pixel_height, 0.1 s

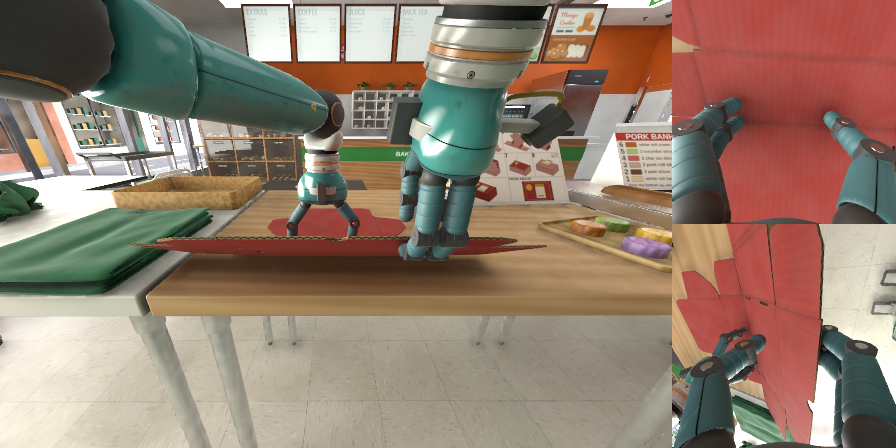R 87 100 234, -1 92 39, -1 39 -92, 38, tips 0 -29 145, 12 27 146, -12 26 147. L -26 207 405, -1 100 2, 100 1 0, 91, tips 0 54 146, 12 -54 147, -12 -54 148. Base. Head 0 22. Camera 227, 0 37 93, 100 0 0

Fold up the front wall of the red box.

R412265089506500500501i500501500m500500500 L321234044501500497501t500500500i500500500m500498500 B500500500 E500501
